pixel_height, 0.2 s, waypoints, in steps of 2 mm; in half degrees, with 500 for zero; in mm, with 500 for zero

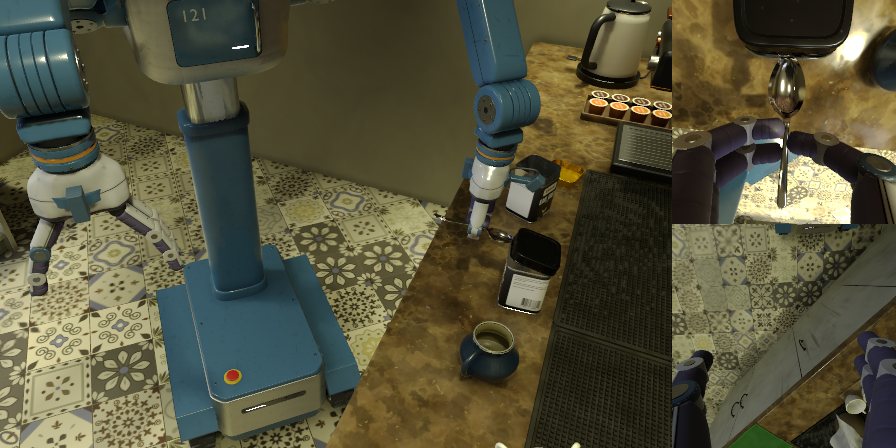R -262 443 466, 0 100 0, 94 0 34, 126, tips 0 -75 146, 12 74 147, -12 74 147. L 236 617 742, -4 100 1, -35 0 -94, 1, tips 0 11 129, 12 -8 131, -12 -8 131. Camera 1547, 0 63 78, 100 0 0

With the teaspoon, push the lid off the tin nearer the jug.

R107267552 L481230465500500500499t500496498i500503498m500503498
